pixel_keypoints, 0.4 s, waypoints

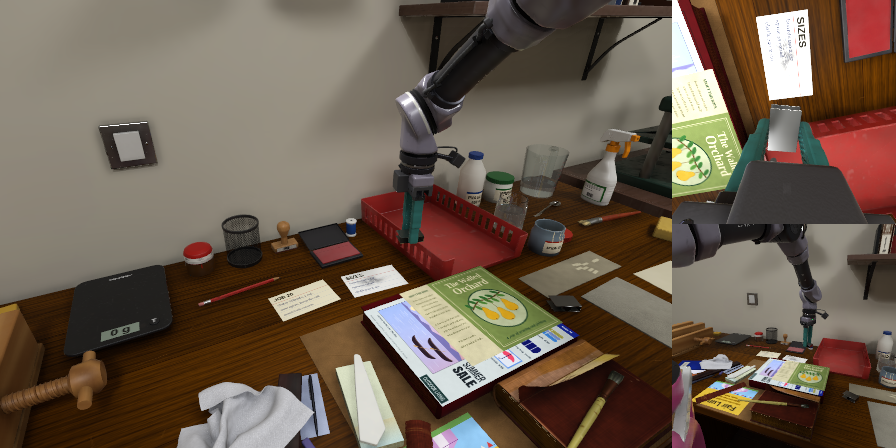R 153 17 774, 0 88 48, -16 -47 87, 31. Camera 1258, 0 -88 -48

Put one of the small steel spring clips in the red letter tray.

R612434577606513590602506555
